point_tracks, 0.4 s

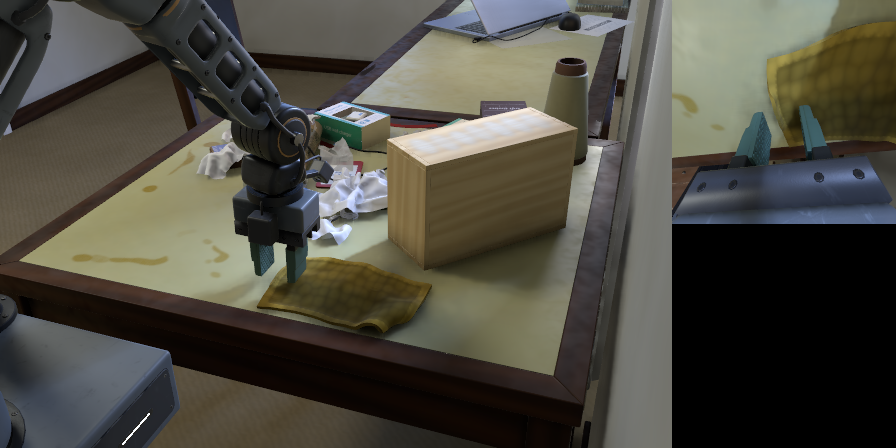R -72 53 940, 2 87 50, 92 18 -34, 36. Camera 1256, -4 -87 -48
0: (273.6, 180.9, 0.880)
1: (260.4, 259.4, 0.949)
2: (298.8, 267.7, 0.930)

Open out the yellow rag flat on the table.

0: (274.9, 192.9, 0.890)
1: (264.0, 270.4, 0.958)
2: (295.9, 277.7, 0.942)
